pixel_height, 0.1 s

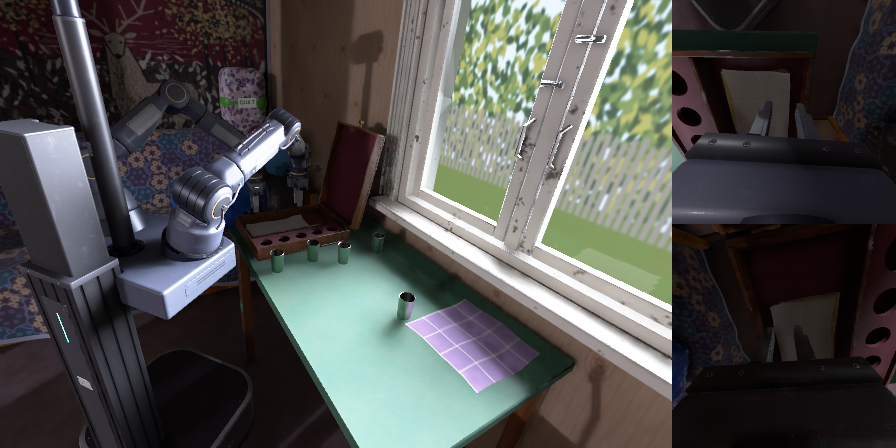R -128 569 1334, 0 100 0, 43 0 -90, 28. L -296 569 1253, 0 100 0, -43 0 90, 33. Base. Camera 669, 3 45 89, 100 -6 0

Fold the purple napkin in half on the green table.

R299200108500507500506 L254204107500507500502 B500500500
